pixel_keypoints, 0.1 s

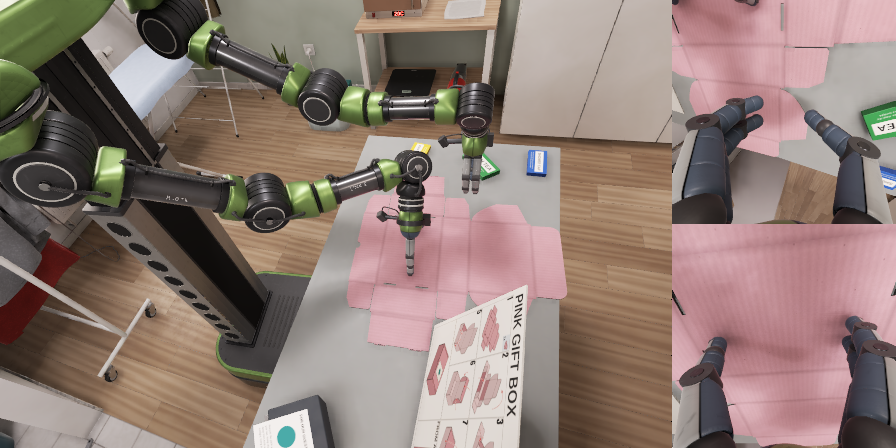R 205 58 1019, 20 60 77, 22 -80 56, 126, tips 0 -75 146, 12 74 147, -12 74 147. L 351 -109 994, 14 81 57, 35 -58 73, 45, tips 0 32 145, 12 -31 147, -12 -31 147. Base. Camera 1769, -19 -60 -78

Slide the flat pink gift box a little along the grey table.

R573492505573569505579501505 L637371500635427497633444503t500499500i500500500m500500500 B500500500
